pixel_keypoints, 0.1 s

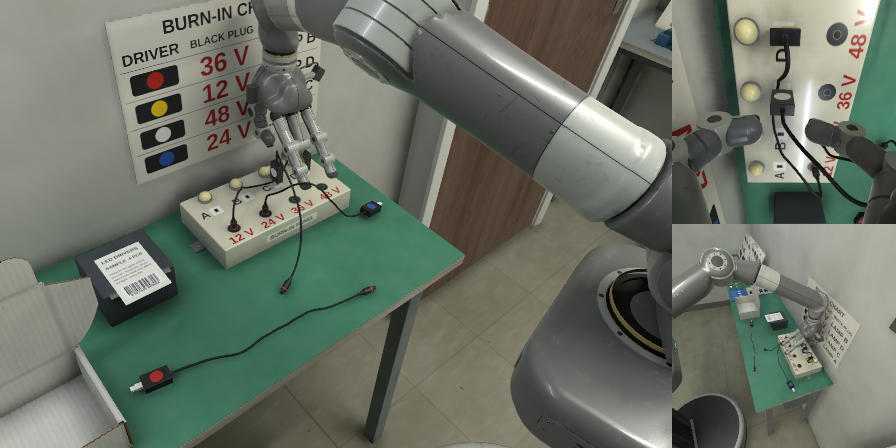R -112 -141 1070, -8 76 65, 64 54 -55, 35, tips 0 -31 158, 30 124 157, 0 28 160, -30 124 158. Base. Camera 754, 8 -74 -67

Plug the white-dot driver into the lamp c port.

R443279474434358476450376479t500500500i500500500m500500500r500501500 B500500500
